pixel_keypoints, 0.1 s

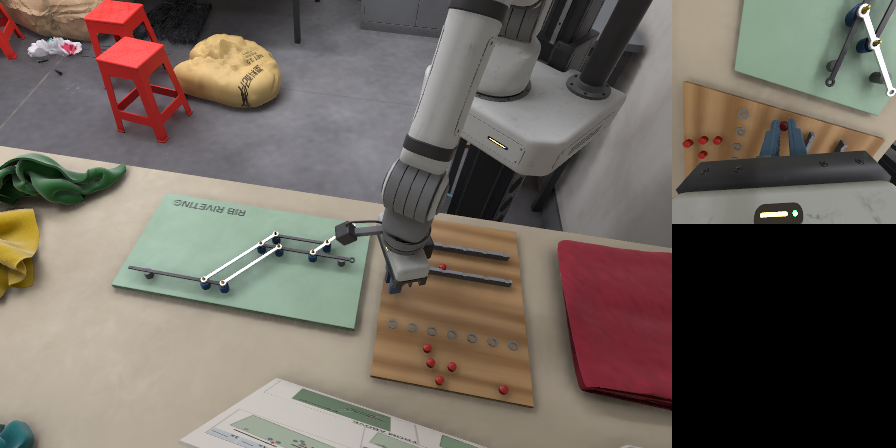R 96 97 717, -2 63 77, -20 -76 62, 11. Base. Camera 650, 2 -63 -77

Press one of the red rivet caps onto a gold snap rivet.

R564496464556574473552558464 B500500500
